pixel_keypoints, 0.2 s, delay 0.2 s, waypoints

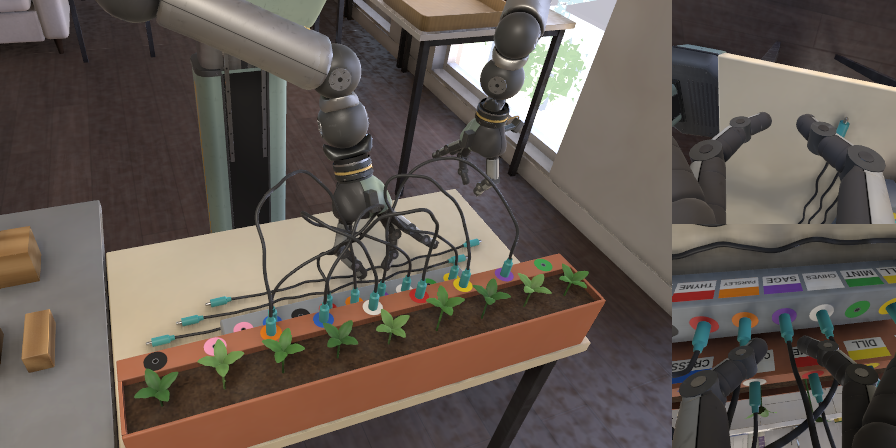R 62 65 861, 22 93 28, 91 -30 29, 26, tips 0 -24 146, 23 102 130, 0 19 147, -23 100 132. L 284 -86 1108, -6 76 65, 45 60 -66, 22, tips 0 21 145, 23 -103 129, 0 -19 146, -23 -102 129. Base. Camera 711, 7 -76 -64

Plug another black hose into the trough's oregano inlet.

R514422510518532510540521509t500503500i500500500m500499500r500504496 L648363500642446498627428502t500500500i500500500m500499500r500500499 B500500500
